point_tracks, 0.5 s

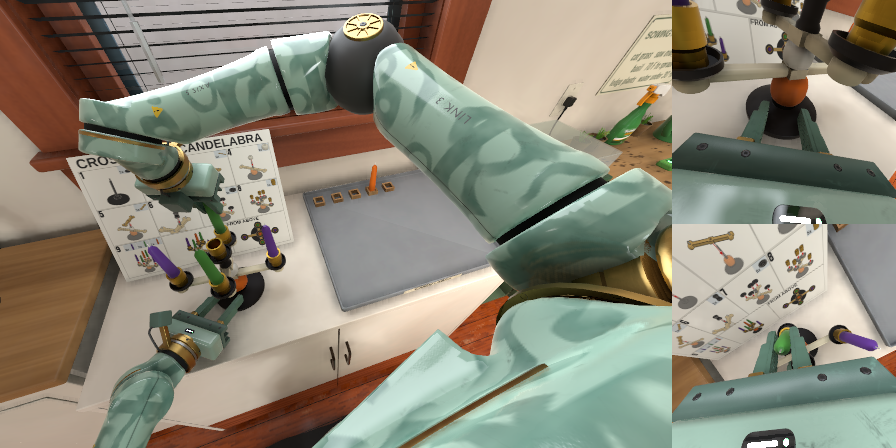R -247 -33 487, 1 35 94, 100 4 -2, 17. L -244 168 558, 27 -48 84, 96 21 -19, 41. Base. Head -37 48. Camera 553, 0 -67 -74
0: (171.8, 173.6, 0.374)
1: (200.5, 205.9, 0.487)
2: (219.1, 206.6, 0.486)
10: (186.0, 344.3, 0.458)
11: (239.1, 301.0, 0.552)
12: (215.6, 293.7, 0.564)
base: (0.000, 0.000, 0.000)
head: (-0.639, 0.833)

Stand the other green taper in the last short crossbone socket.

0: (177.4, 182.9, 0.389)
1: (205.2, 212.3, 0.502)
2: (220.9, 212.9, 0.501)
10: (187.9, 344.8, 0.463)
11: (240.3, 302.6, 0.559)
12: (217.3, 295.4, 0.570)
head: (-0.638, 0.834)
